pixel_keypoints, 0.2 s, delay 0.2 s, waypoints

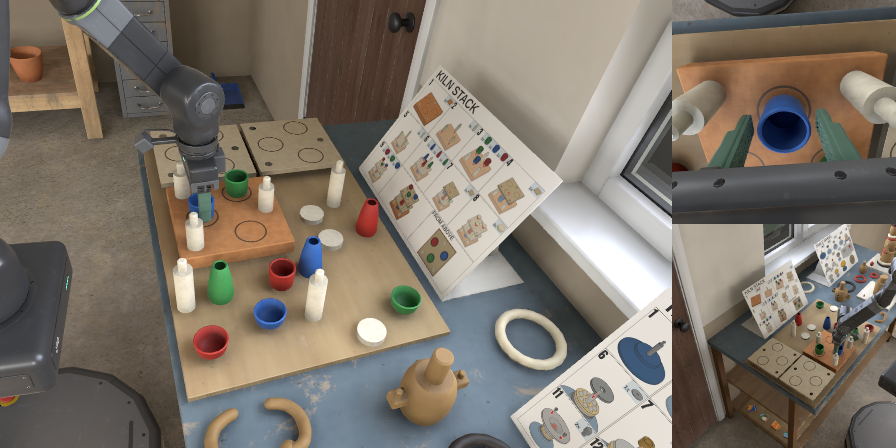R -254 -39 974, -12 74 67, -37 -66 66, 61. Base. Camera 724, 13 -74 -66

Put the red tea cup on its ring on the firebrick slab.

R364370475372472476363432477 B500500500
